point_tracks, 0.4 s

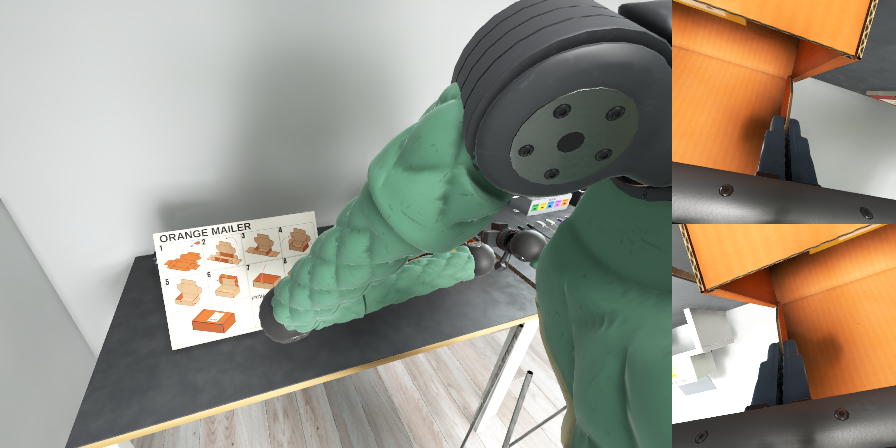R 480 25 1066, -23 -17 96, -97 5 -22, 2. L 285 59 1007, -38 -15 91, -91 26 -33, 2. Base. Camera 700, 1 -86 -51
0: (503.5, 238.1, 0.951)
1: (480.0, 230.1, 1.068)
2: (474.3, 230.5, 1.063)
10: (451.4, 250.2, 0.897)
11: (421.7, 242.6, 1.003)
12: (427.4, 240.6, 1.010)
base: (0.000, 0.000, 0.000)

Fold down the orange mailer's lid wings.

0: (504.8, 256.8, 0.967)
1: (483.6, 238.2, 1.077)
2: (473.2, 239.8, 1.066)
10: (449.3, 271.0, 0.908)
11: (421.8, 251.9, 1.007)
12: (427.2, 250.4, 1.013)
